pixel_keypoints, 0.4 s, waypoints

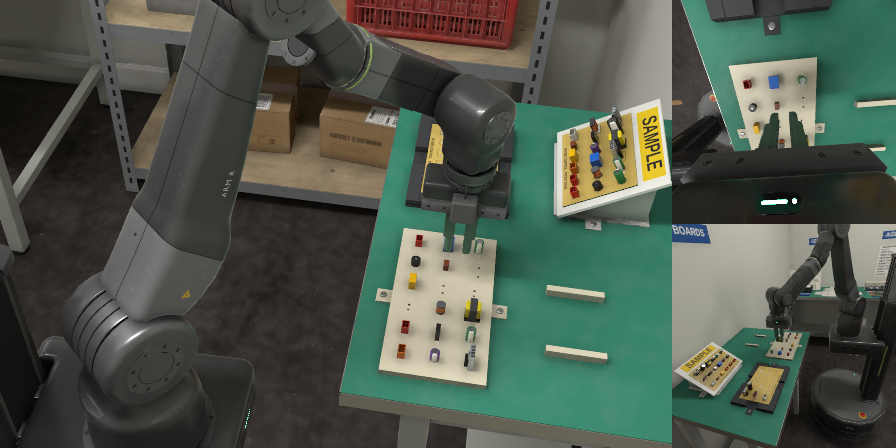R 171 26 1275, -1 72 70, 98 13 -12, 14. Base. Camera 960, 1 -72 -69

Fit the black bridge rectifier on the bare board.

R612535433590627438616632438 B500500500
